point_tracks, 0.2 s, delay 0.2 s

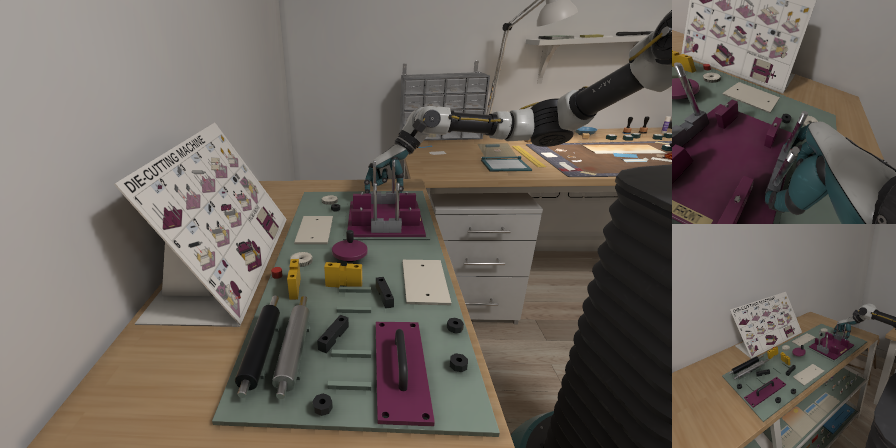R 129 -80 1087, 1 100 7, -100 0 9, 43, tips 14 7 124, 15 86 125, 6 45 62, -10 43 56, -22 42 51. Base. Camera 455, -4 -90 -44
0: (382.5, 149.0, 1.078)
1: (394.2, 193.5, 1.084)
2: (370.8, 193.7, 1.090)
3: (0.014, 0.007, 0.124)
4: (0.015, 0.086, 0.125)
5: (0.006, 0.045, 0.062)
6: (-0.010, 0.043, 0.056)
7: (-0.022, 0.042, 0.051)
base: (0.000, 0.000, 0.000)

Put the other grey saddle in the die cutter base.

0: (382.5, 149.0, 1.079)
1: (394.9, 193.5, 1.084)
2: (370.1, 193.7, 1.090)
3: (0.015, 0.003, 0.124)
4: (0.015, 0.089, 0.125)
7: (-0.021, 0.041, 0.052)
